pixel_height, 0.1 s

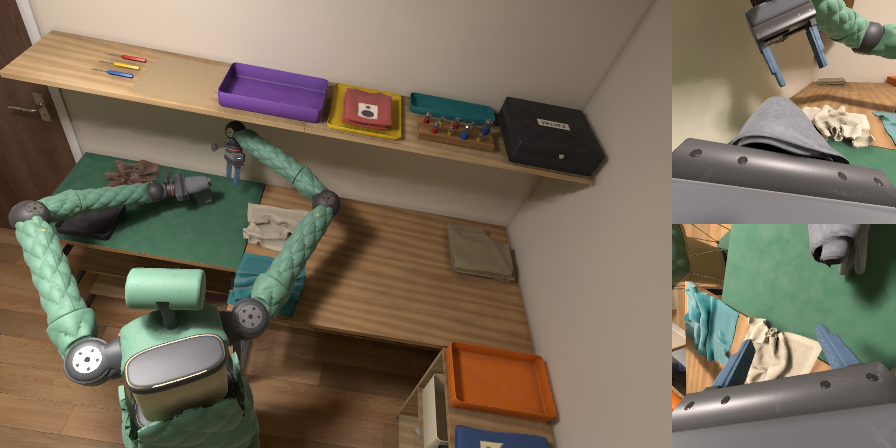R -261 1340 1449, -2 91 -42, -48 35 80, 80. L -387 1387 1447, 95 -11 29, 31 26 -91, 4. Base. Camera 1547, 11 73 68, 99 -15 0

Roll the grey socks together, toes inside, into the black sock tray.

R229176212493508498500 L201184161515507504499 B500500500
